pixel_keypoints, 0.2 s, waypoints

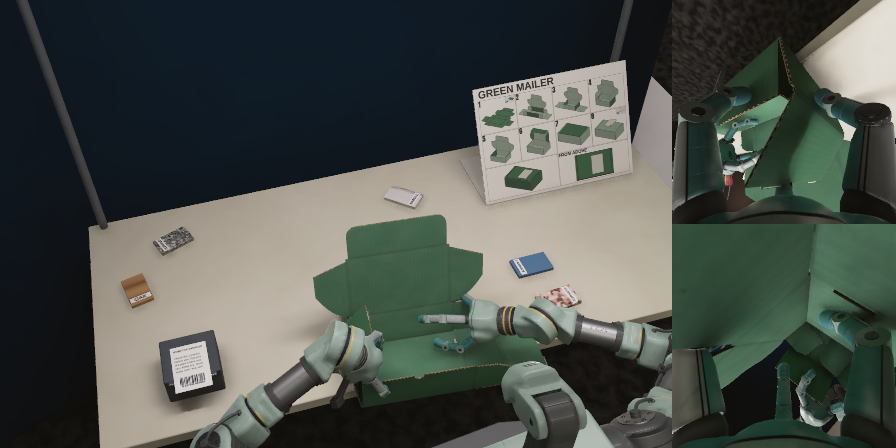R 217 211 1688, -85 6 52, -29 77 -56, 87, tips 0 -50 147, 44 26 147, -46 26 147. L 68 294 1579, 25 34 91, -97 16 21, 77, tips 0 47 147, 43 -24 147, -37 -21 146. Base. Camera 1409, -4 -71 -70

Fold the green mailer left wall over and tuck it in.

R650644500603611502592679500t500516501i528510494m500500500 L519698501510716501553709501t500499500i496501500m500500500 B500500500
